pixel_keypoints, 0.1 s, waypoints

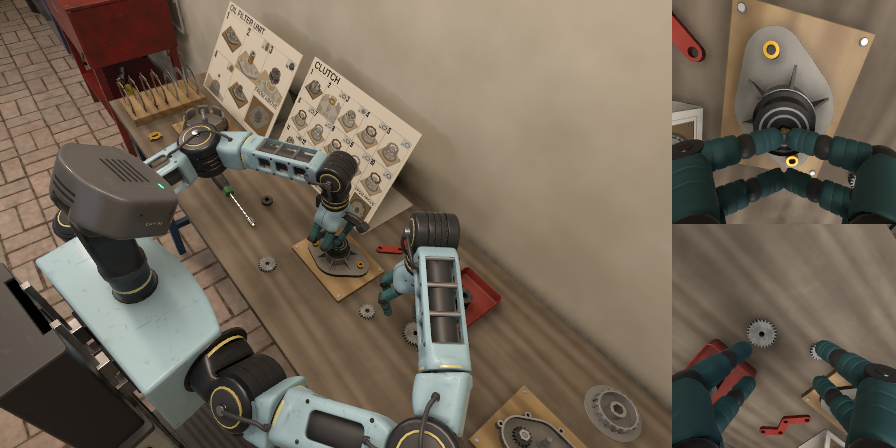R 139 157 807, -5 64 76, -99 -14 6, 55, tips 18 -36 131, 19 35 131, -19 35 131, -19 -35 131. L -9 40 996, -5 65 76, -64 56 -52, 1, tips 19 9 109, 19 -9 109, -19 -6 108, -19 6 108. Base. Camera 850, 5 -64 -76

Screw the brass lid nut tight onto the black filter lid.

R582567500589623500551614500t500500500i500500500m500501500r500500500 L498466487488527481501510495t500518501i500481501m500483501r500517501 B500500500
